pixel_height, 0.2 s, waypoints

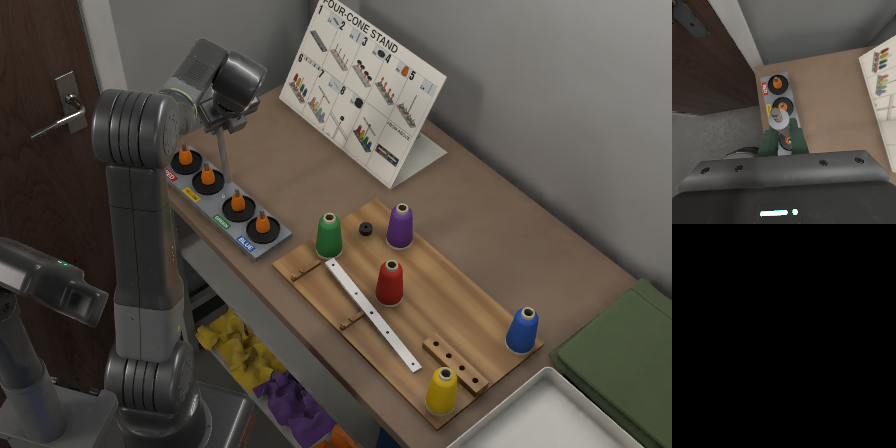R -216 1233 1304, -28 87 40, 82 0 57, 14. Base. Camera 1469, 1 76 65, 100 -1 0

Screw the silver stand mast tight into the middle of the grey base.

R216132208510500507486 B500500500
